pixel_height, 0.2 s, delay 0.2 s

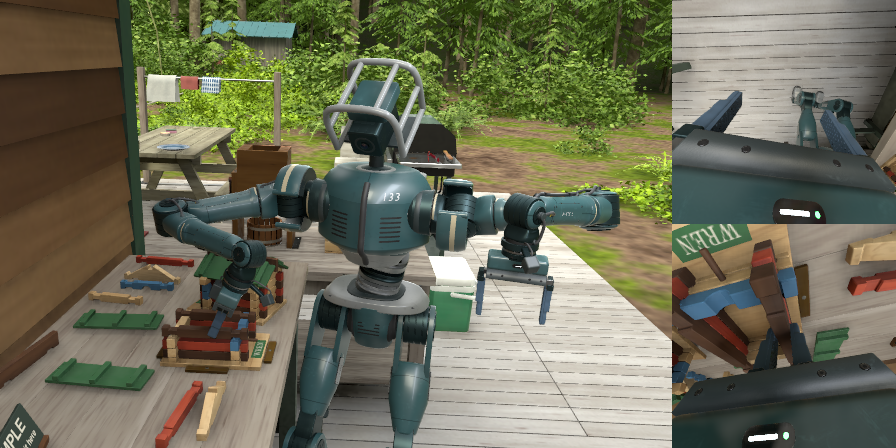R -261 634 1224, -40 92 2, -4 0 -100, 18. L 364 484 1048, 0 100 0, -96 0 28, 110. Base. Camera 722, 1 29 96, 100 -4 0

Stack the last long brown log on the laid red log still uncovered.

R214332079500500500482 L509312238 B500500500
